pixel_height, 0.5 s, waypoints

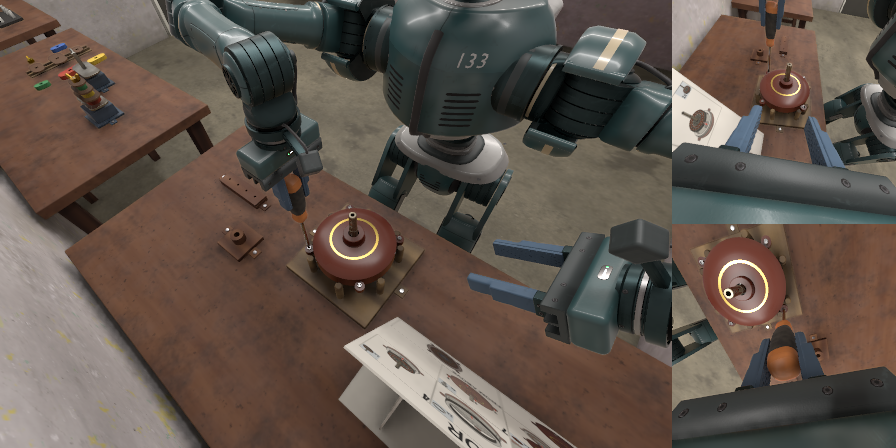R -100 382 325, -1 100 -1, -67 -2 -74, 29. L 162 351 171, -64 54 55, 68 7 73, 54. Base. Camera 623, -7 82 57, 100 8 0

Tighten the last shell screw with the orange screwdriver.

R291188256502496500472 L482257278 B500500500
